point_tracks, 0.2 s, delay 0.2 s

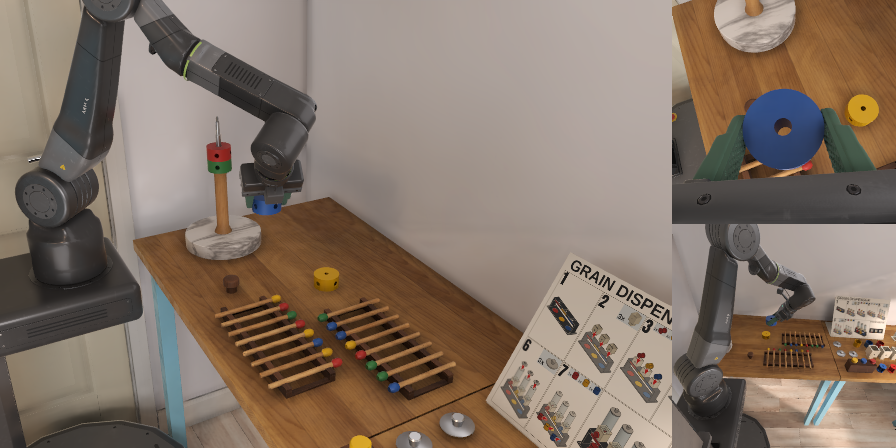R -137 -48 1317, -19 38 91, 97 -9 24, 57. Camera 800, 2 -90 -44
0: (271.6, 171.2, 1.208)
1: (246.0, 200.4, 1.308)
2: (284.9, 197.0, 1.326)

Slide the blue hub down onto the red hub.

0: (260.8, 116.5, 1.265)
1: (230.1, 150.6, 1.351)
2: (259.7, 145.8, 1.381)
